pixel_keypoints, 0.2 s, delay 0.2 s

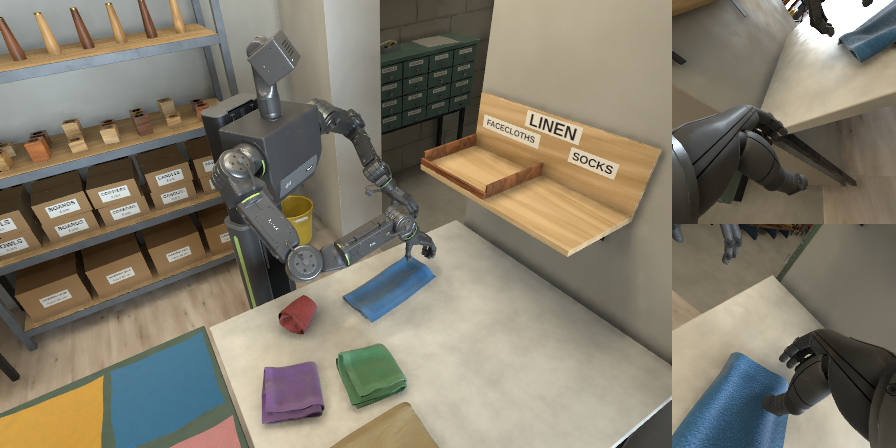R 256 100 1271, 2 83 56, 87 -29 39, 48, tips 13 9 104, 18 70 105, 3 70 105, -11 70 102, -23 72 91. L 250 -25 1484, 19 83 52, -84 -14 53, 57, tips 13 -5 105, 18 -75 105, 3 -74 105, -10 -75 102, -23 -76 91. Base. Camera 907, -8 -81 -58

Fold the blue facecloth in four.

R566507472557557481574550470t500500500i500499500m500499500r500499500l500499500 L563447482558488481575492483t500496500i500501500m500501500r500503500l500502500
